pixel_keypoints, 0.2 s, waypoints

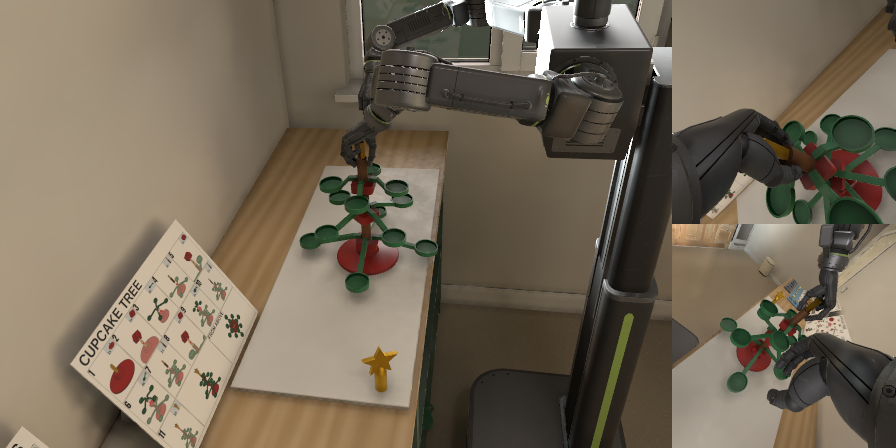R 108 -271 1594, 4 83 55, -25 55 -80, 27, tips 12 19 104, 20 59 105, 5 59 105, -8 34 56, -18 32 50. L 56 -146 1422, 11 82 56, 95 8 -29, 22, tips 13 -18 105, 20 -53 105, 6 -52 105, -9 -36 47, -18 -35 43. Base. Camera 991, -8 -82 -57

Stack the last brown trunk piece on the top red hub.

R540278500542338502538351498t500499500i500500500m500500500r500500500l500500500 L518334499536405497511403501t500509500i500488500m500486500r500500503l501501501 B501499500
